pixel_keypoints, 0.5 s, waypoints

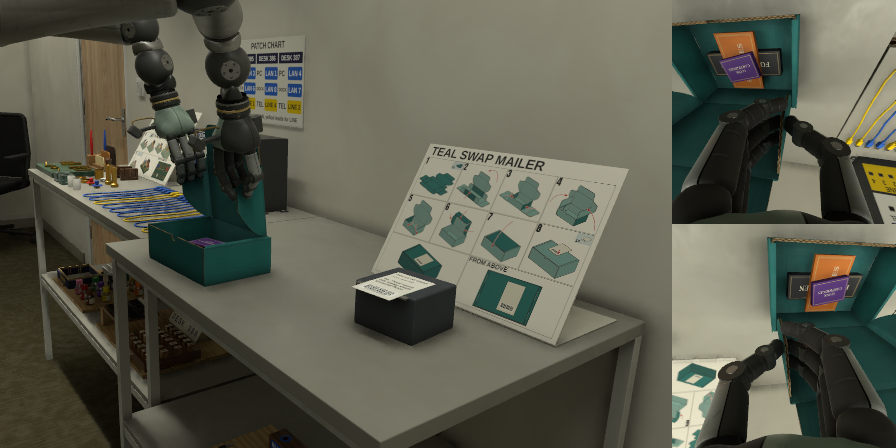R -175 -66 1106, 4 88 48, -74 -30 60, 0, tips 0 -8 144, 23 6 146, 0 7 147, -23 7 147. L -321 -108 1262, 24 94 26, -57 -9 82, 0, tips 0 8 143, 23 -5 146, 0 -7 146, -23 -6 146. Base. Camera 367, 4 -97 -22

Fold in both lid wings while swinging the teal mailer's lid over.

R354410464391478489385473491t500517491i500492497m500487494r500487494 L298390458336452480340451481t500482490i500508497m500512495r500510496 B500500500
